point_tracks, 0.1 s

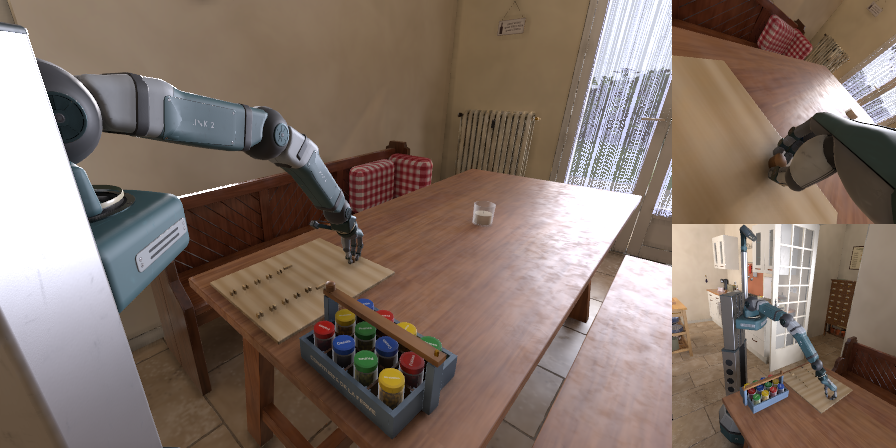R 53 112 1118, 2 92 39, 52 -34 78, 13, tips 15 33 124, 24 62 125, 6 61 125. Base. Camera 1303, -2 -92 -39
0: (351.1, 223.4, 1.072)
1: (348.8, 259.2, 1.105)
2: (353.7, 254.9, 1.131)
3: (0.015, 0.033, 0.124)
4: (0.024, 0.062, 0.125)
5: (0.006, 0.061, 0.125)
base: (0.000, 0.000, 0.000)

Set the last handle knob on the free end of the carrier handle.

0: (351.1, 222.6, 1.071)
1: (349.8, 257.5, 1.110)
2: (352.7, 255.0, 1.125)
3: (0.017, 0.047, 0.120)
4: (0.022, 0.054, 0.123)
5: (0.006, 0.056, 0.123)
